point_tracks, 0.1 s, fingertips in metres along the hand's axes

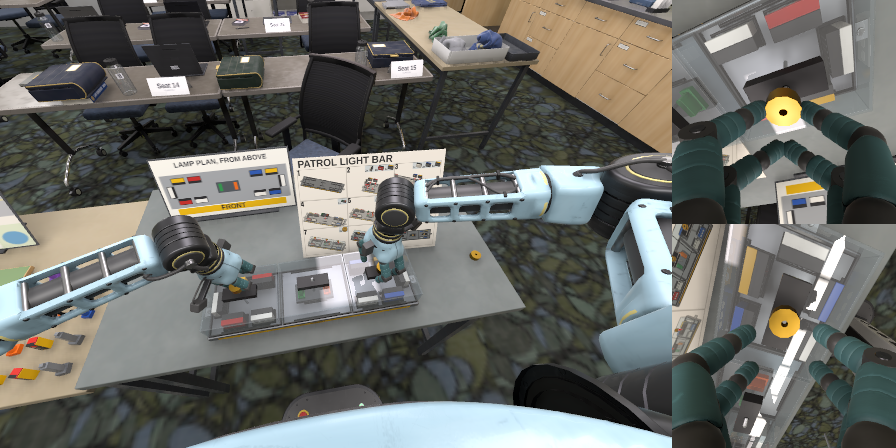R 102 99 603, 0 61 79, 49 69 -53, 46, tips 19 -31 131, 19 32 132, -19 31 131, -19 -31 131. L -232 127 585, 4 44 90, -98 -15 11, 22, tips 19 18 130, 19 -20 131, -19 -6 126, -19 6 126. Base. Camera 1531, 0 -61 -79
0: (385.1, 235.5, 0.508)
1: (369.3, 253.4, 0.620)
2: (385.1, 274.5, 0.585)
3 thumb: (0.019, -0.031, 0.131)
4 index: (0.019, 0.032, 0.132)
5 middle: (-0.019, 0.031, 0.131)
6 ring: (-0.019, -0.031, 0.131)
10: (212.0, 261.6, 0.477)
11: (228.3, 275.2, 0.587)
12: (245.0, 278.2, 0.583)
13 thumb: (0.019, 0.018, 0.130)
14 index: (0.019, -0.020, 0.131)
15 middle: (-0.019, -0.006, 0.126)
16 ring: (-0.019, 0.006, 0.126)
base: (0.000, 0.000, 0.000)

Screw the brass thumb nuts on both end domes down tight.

0: (385.1, 236.5, 0.510)
1: (369.9, 254.8, 0.622)
2: (384.6, 274.4, 0.589)
3 thumb: (0.019, -0.028, 0.130)
4 index: (0.019, 0.028, 0.131)
5 middle: (-0.019, 0.027, 0.130)
6 ring: (-0.019, -0.027, 0.130)
10: (212.2, 261.9, 0.478)
11: (231.3, 276.0, 0.588)
12: (242.1, 278.0, 0.585)
13 thumb: (0.019, 0.004, 0.125)
14 index: (0.019, 0.004, 0.121)
15 middle: (-0.019, 0.002, 0.122)
16 ring: (-0.019, -0.002, 0.122)
